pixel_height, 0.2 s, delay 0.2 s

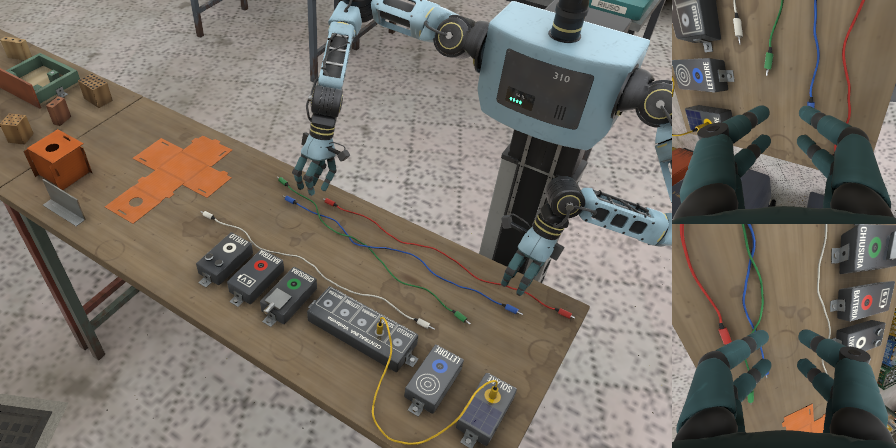R -62 1072 1178, -17 94 -30, -64 -34 -69, 30, tips 19 -23 131, 19 23 131, -19 23 131, -19 -23 131. L 392 1076 870, -29 93 -23, 53 35 77, 30, tips 19 23 131, 19 -23 131, -19 -23 131, -19 23 131. Base. Camera 1194, 0 72 70, 100 0 0

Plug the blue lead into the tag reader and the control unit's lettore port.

R300180079506495506499i500500500m500500500r500500500 L512279078496503489500i500500500m500500500r500500500 B500500500
